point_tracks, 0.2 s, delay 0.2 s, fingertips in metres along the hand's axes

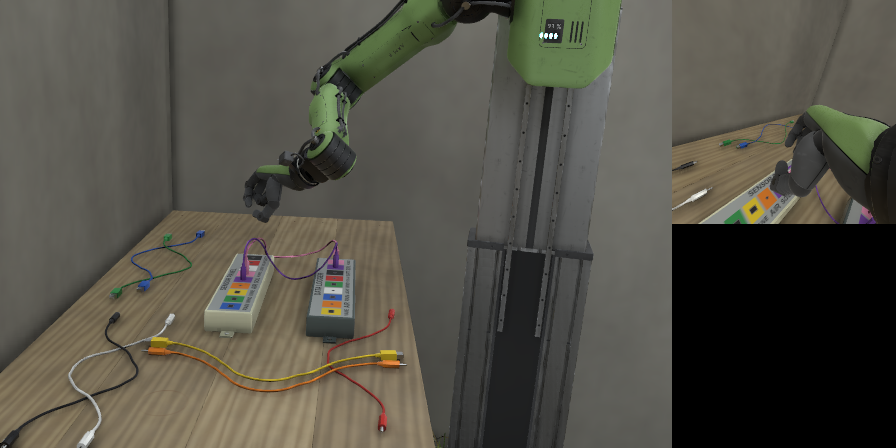R -166 -20 1313, -51 82 27, -46 -52 72, 14, tips 18 26 106, 17 67 108, 6 44 74, -10 40 66. Base. Camera 543, 4 -96 -27
0: (280.2, 160.9, 1.281)
1: (253.1, 217.2, 1.301)
2: (246.7, 208.2, 1.326)
3 thumb: (0.018, 0.026, 0.106)
4 index: (0.017, 0.067, 0.108)
5 middle: (0.006, 0.044, 0.074)
6 ring: (-0.010, 0.040, 0.066)
base: (0.000, 0.000, 0.000)

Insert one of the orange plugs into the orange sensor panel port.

0: (291.7, 165.3, 1.292)
1: (258.0, 218.6, 1.298)
2: (254.1, 211.2, 1.327)
3 thumb: (0.018, 0.027, 0.107)
6 ring: (-0.010, 0.040, 0.065)
